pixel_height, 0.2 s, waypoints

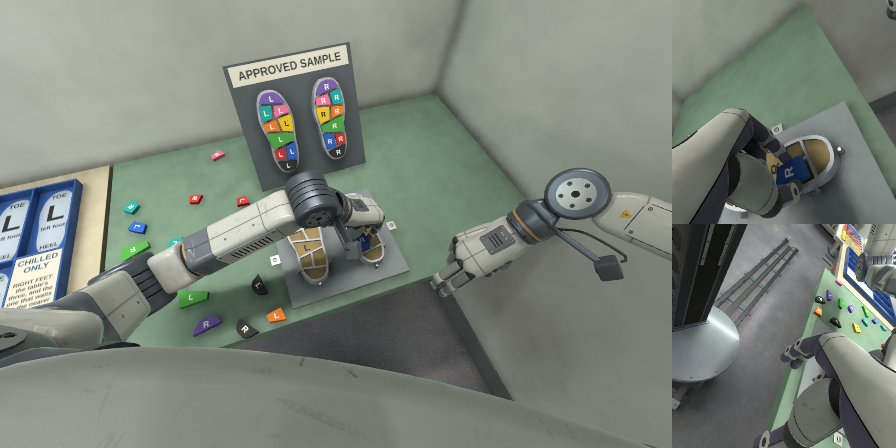R 239 519 209, -1 100 0, -94 -1 -33, 86, tips 15 -4 124, 24 98 126, 6 98 126, -10 40 66, -22 39 60. L 60 571 328, 1 100 1, -87 1 -50, 11, tips 16 -28 124, 16 -63 126, 6 -45 63, -10 -43 56, -22 -42 51. Base. Head 10 57. Camera 625, 0 84 54, 100 0 0

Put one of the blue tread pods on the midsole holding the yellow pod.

R464279107500500500501t500500500i500500500m500501500r500500500l500500500 L362239047500501500489t501489497i502512497m500500500r500501500l501501501 B500500500
